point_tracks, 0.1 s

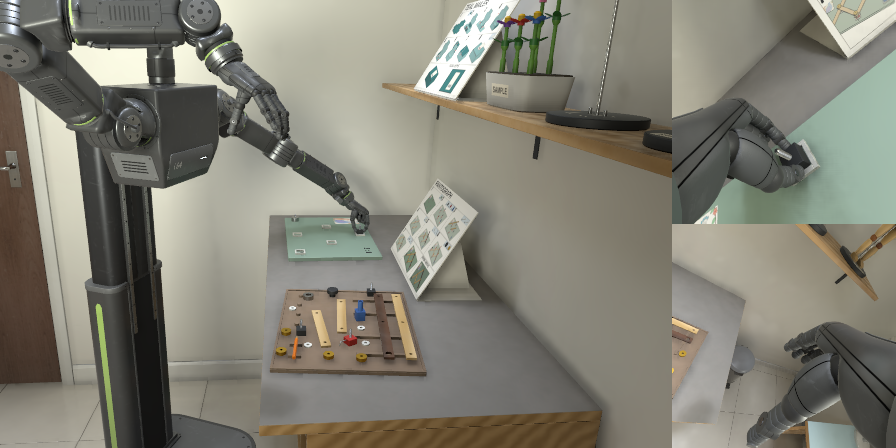R -135 -161 916, -3 95 30, 95 12 -28, 81, tips 13 -10 103, 18 89 104, 3 90 105, -11 90 102, -24 88 86. L 91 21 2007, -1 97 26, -99 2 -11, 10, tips 13 -23 105, 13 -55 105, 6 -38 53, -9 -36 47, -18 -35 43. Base. Camera 657, 3 -95 -30
0: (255.8, 57.6, 0.879)
1: (230.6, 128.2, 0.930)
2: (283.6, 132.3, 0.902)
3: (0.013, -0.010, 0.103)
4: (0.018, 0.089, 0.104)
5: (0.003, 0.090, 0.105)
6: (-0.011, 0.090, 0.102)
7: (-0.024, 0.088, 0.086)
10: (359.8, 197.5, 1.976)
11: (355.1, 228.5, 2.005)
12: (363.0, 228.3, 2.008)
13: (0.013, -0.023, 0.105)
14: (0.013, -0.055, 0.105)
15: (0.006, -0.038, 0.053)
16: (-0.009, -0.036, 0.047)
17: (-0.018, -0.035, 0.043)
base: (0.000, 0.000, 0.000)

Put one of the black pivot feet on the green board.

0: (255.8, 57.6, 0.879)
1: (230.6, 128.2, 0.930)
2: (283.7, 132.3, 0.902)
10: (359.8, 198.1, 1.976)
11: (356.4, 229.1, 2.006)
12: (361.6, 229.0, 2.008)
13: (0.014, -0.035, 0.102)
14: (0.015, -0.044, 0.103)
15: (0.006, -0.038, 0.052)
17: (-0.018, -0.036, 0.043)
